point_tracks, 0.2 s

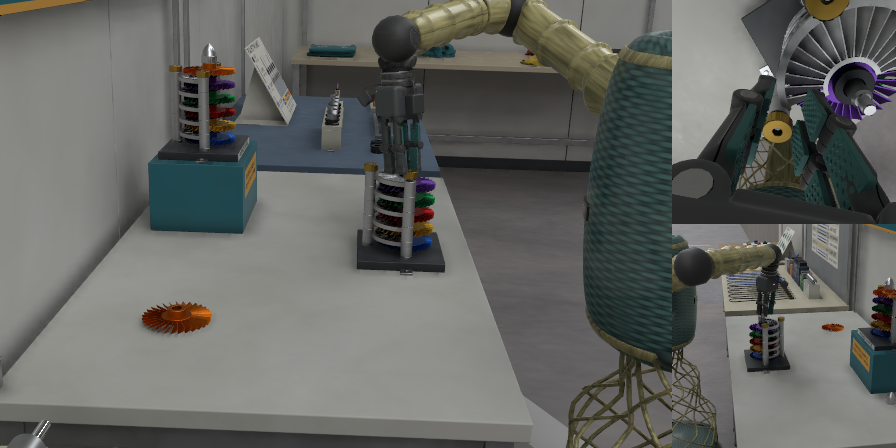R 126 -116 1623, 7 98 21, 72 -19 67, 27. Base. Camera 579, 3 -95 -30
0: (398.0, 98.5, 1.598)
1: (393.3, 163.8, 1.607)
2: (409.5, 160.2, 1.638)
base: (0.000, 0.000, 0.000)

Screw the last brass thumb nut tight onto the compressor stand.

0: (398.0, 99.5, 1.599)
1: (398.1, 163.7, 1.617)
2: (405.1, 162.1, 1.630)
